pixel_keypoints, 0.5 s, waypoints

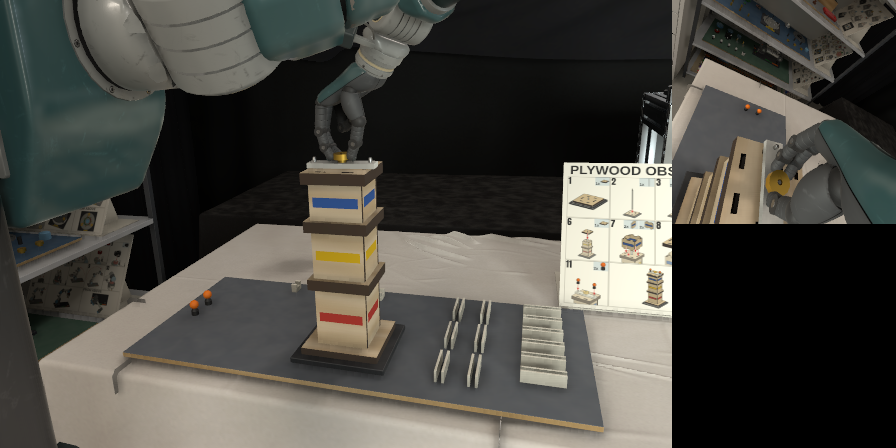R 9 -114 863, 5 96 29, -77 -15 62, 19, tips 15 29 124, 25 63 126, 6 63 125, -10 43 56, -22 42 51. Base. Camera 498, -5 -96 -29

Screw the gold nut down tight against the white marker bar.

R501273500507393501502389498t503518495i497489496m500493497r499500500l501500501 B500500500
